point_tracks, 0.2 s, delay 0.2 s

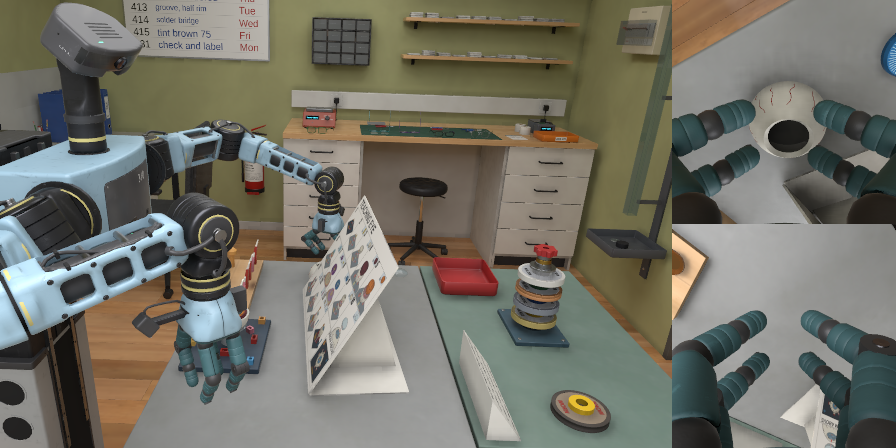R -166 208 693, -3 94 35, -63 -29 72, 24, tips 19 -20 132, 19 20 131, -19 20 131, -19 -20 131. L -25 91 1460, -3 94 35, 89 18 -41, 34, tips 19 25 110, 19 -25 109, -19 -25 109, -19 25 109. Base. Camera 638, 3 -94 -34
0: (206.2, 299.0, 0.651)
1: (218.7, 387.0, 0.677)
2: (203.6, 370.6, 0.708)
3: (0.019, -0.020, 0.132)
4: (0.019, 0.020, 0.131)
5: (-0.019, 0.020, 0.131)
6: (-0.019, -0.020, 0.131)
10: (327.4, 215.3, 1.418)
11: (334.9, 257.5, 1.449)
12: (317.8, 253.5, 1.471)
13: (0.019, 0.025, 0.110)
14: (0.019, -0.025, 0.109)
15: (-0.019, -0.025, 0.109)
16: (-0.019, 0.025, 0.109)
base: (0.000, 0.000, 0.000)

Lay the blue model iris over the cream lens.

0: (207.6, 298.3, 0.653)
1: (219.9, 386.2, 0.679)
2: (204.7, 369.9, 0.710)
4: (0.019, 0.020, 0.132)
6: (-0.019, -0.021, 0.131)
10: (327.8, 215.6, 1.420)
11: (335.2, 257.7, 1.451)
12: (318.2, 253.7, 1.473)
14: (0.019, -0.026, 0.109)
15: (-0.019, -0.026, 0.109)
base: (0.037, 0.052, -0.117)
